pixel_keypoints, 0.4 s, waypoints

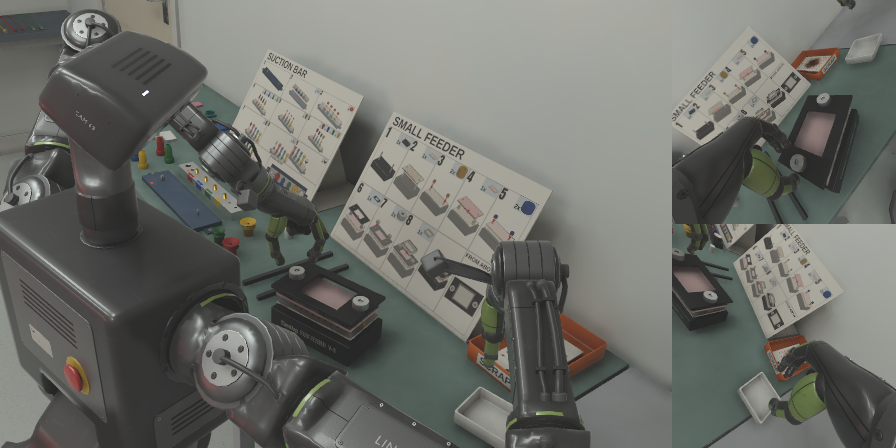R 215 167 925, -4 86 51, 29 -48 83, 40, tips 15 19 124, 24 74 125, 6 74 125, -10 40 66, -21 40 59. L -69 56 1160, 0 86 52, -97 13 -21, 39, tips 15 -20 124, 23 -74 125, 6 -74 125, -10 -40 66, -21 -40 59. Base. Camera 1563, 5 -86 -50

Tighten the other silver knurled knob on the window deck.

R668572500651698502655661498t500500500m500499500r500500500l500500500 L487465464476567459498546477t500500500i501500500m500501500r500500500l500500500 B500500500
